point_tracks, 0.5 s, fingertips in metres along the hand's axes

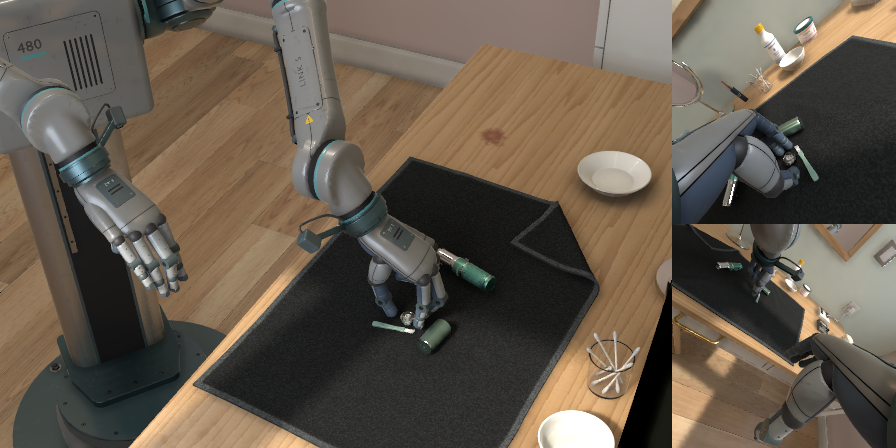R -244 48 1325, 5 78 63, 79 36 -50, 93, tips 15 -10 122, 21 103 119, 4 105 123, -13 105 119, -28 101 98. L 92 114 1340, 6 78 63, -91 -22 35, 26, tips 15 -27 122, 23 -68 123, 6 -68 123, -9 -32 78, -18 -32 70. Camera 961, -5 -77 -63
0: (130.1, 185.7, 1.250)
1: (116.9, 243.7, 1.354)
2: (177.7, 276.4, 1.297)
3 thumb: (0.015, -0.010, 0.122)
4 index: (0.021, 0.103, 0.119)
5 middle: (0.004, 0.105, 0.123)
6 ring: (-0.013, 0.105, 0.119)
7 little: (-0.028, 0.101, 0.098)
10: (403.9, 240.4, 1.265)
11: (388.9, 306.2, 1.348)
12: (421.8, 314.9, 1.332)
13 thumb: (0.015, -0.027, 0.122)
14 index: (0.023, -0.068, 0.123)
15 middle: (0.006, -0.068, 0.123)
16 ring: (-0.009, -0.032, 0.078)
17 little: (-0.018, -0.032, 0.070)

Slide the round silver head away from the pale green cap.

10: (405.3, 243.7, 1.269)
11: (390.4, 309.2, 1.353)
12: (422.9, 317.7, 1.337)
14 index: (0.024, -0.068, 0.123)
16 ring: (-0.009, -0.031, 0.077)
17 little: (-0.018, -0.032, 0.071)
